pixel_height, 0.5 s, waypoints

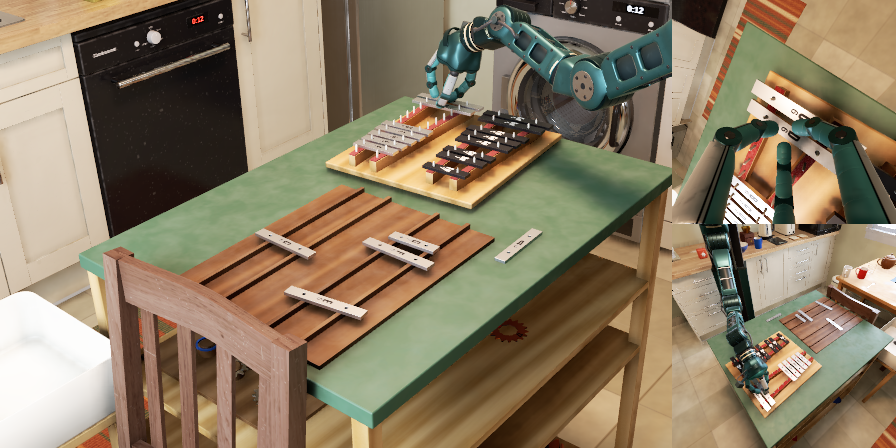R 189 734 1862, -29 91 29, 70 41 -59, 21, tips 0 -16 152, 17 10 152, -18 10 152. Base. Camera 802, -2 48 87, 100 5 0

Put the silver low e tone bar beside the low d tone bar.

R439092076503498504510t500493500i504502501m497502501 B500500500
